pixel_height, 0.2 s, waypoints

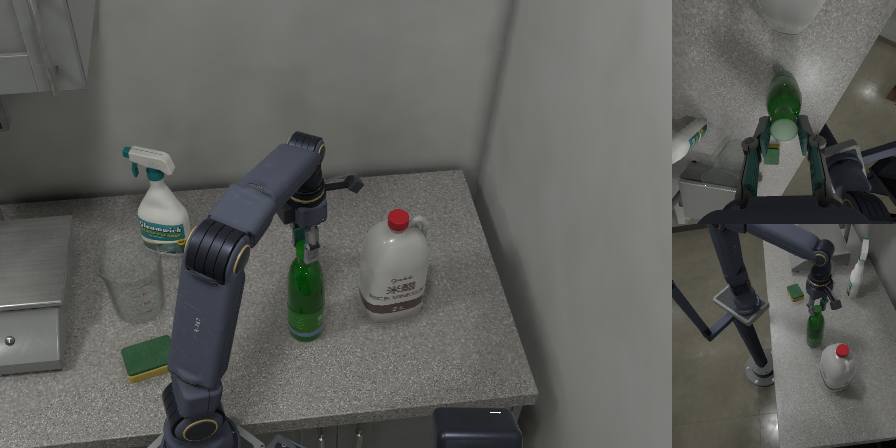R -31 1129 1011, -1 100 -1, 47 0 -88, 34. Camera 1372, 1 73 69, 100 -2 0

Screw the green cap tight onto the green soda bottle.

R304248239500500500466
